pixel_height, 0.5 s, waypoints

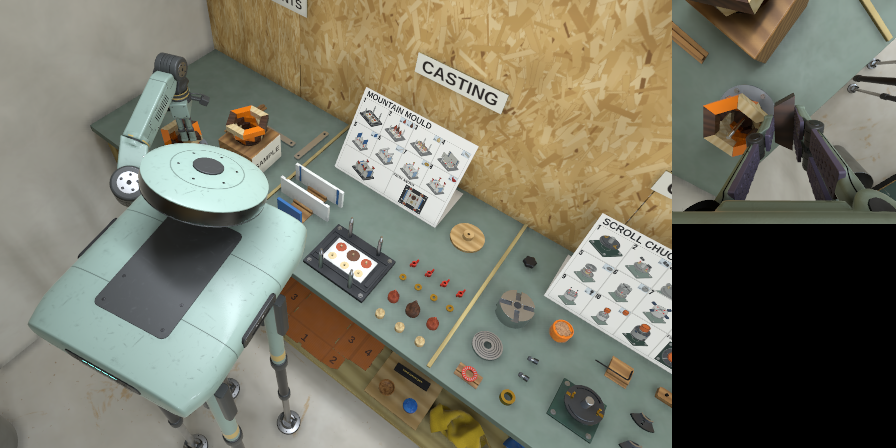R -414 1132 1175, 1 100 -1, 8 -1 -100, 23. Base. Camera 1318, 4 81 59, 100 -5 0

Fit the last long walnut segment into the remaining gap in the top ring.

R171131148502526502491 B500500500
